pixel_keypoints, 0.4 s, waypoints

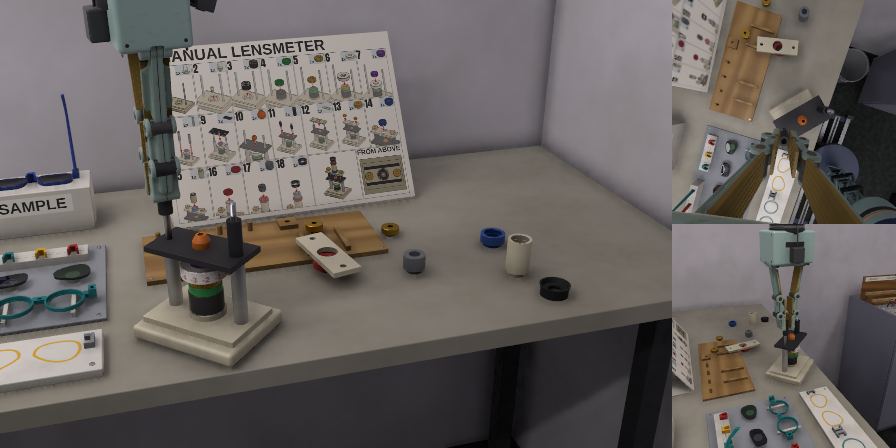R -210 -55 943, 1 91 42, 42 37 -83, 16. Base. Camera 547, -1 -91 -42

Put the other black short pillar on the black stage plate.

R318332516327468509331478524 B500500500
